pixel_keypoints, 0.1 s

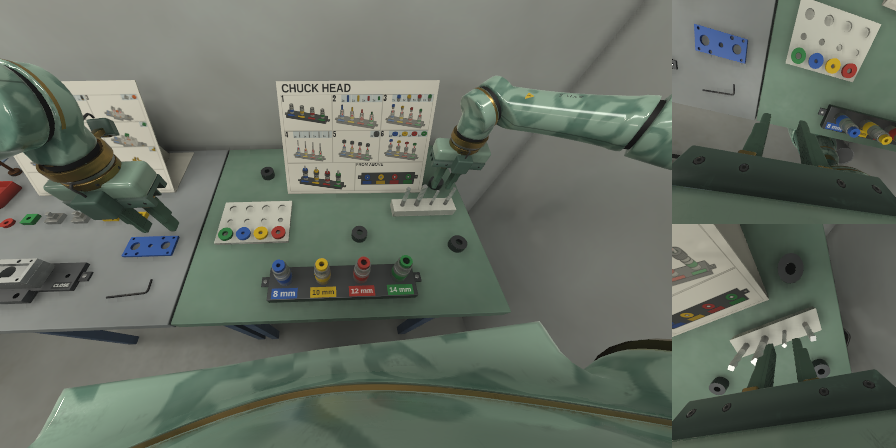R 280 -107 589, 0 54 84, 99 9 -5, 24. L -312 0 392, 0 55 84, 100 -5 3, 37. Base. Camera 544, 0 -55 -84

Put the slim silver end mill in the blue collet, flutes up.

R624385509 L261423500 B500500500
